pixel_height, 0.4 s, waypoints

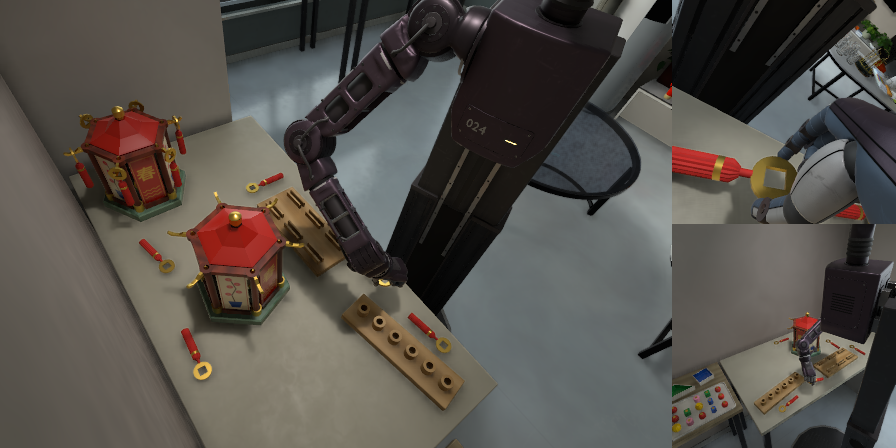R 231 854 499, 0 100 0, 93 0 37, 23, tips 13 14 105, 13 63 106, 5 37 61, -9 34 54, -18 33 49. Base. Camera 910, 10 78 61, 99 -12 0

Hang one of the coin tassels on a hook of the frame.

R393260145500500500497t500502500i500498500m500500500r500500500l500500500
